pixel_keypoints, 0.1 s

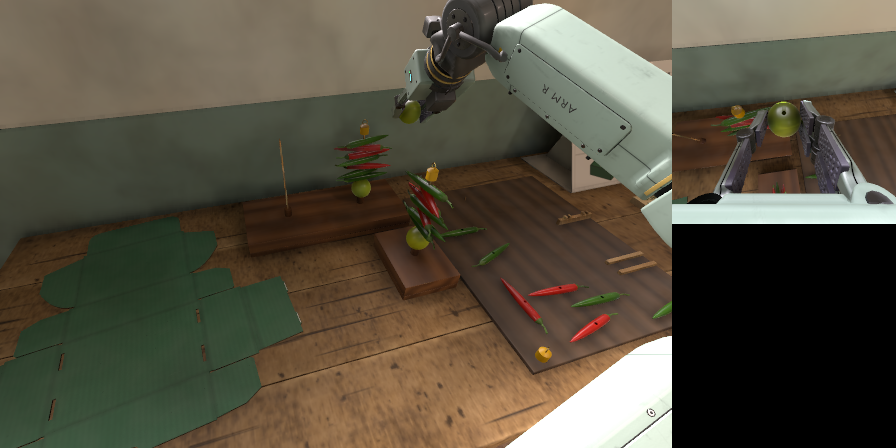R 139 -212 607, -10 7 99, 99 -10 11, 40. Base. Camera 1358, 0 -76 -65

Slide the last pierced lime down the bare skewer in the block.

R565259453530316464560314462 B500500500
